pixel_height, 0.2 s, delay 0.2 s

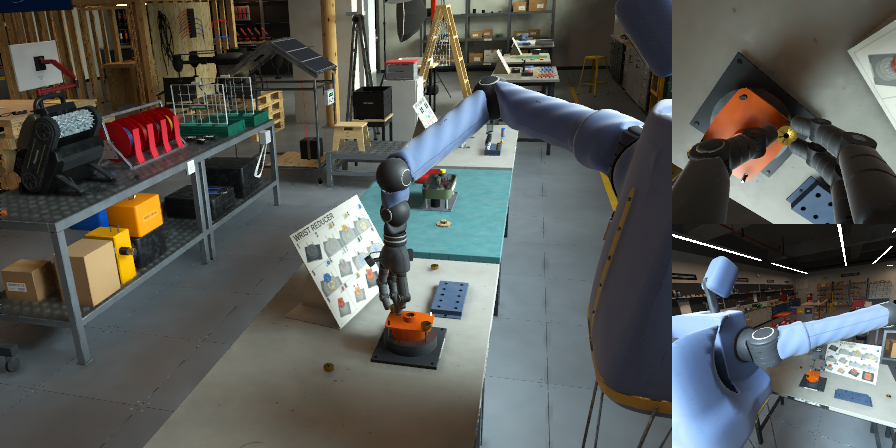R 122 768 1494, -2 100 0, -33 0 94, 14, tips 0 -19 176, 15 17 177, -15 18 177. Base. Camera 871, -2 33 94, 100 5 0

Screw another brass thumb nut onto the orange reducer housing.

R393304101500568498486t500508497i500496499m500494498 B500500500
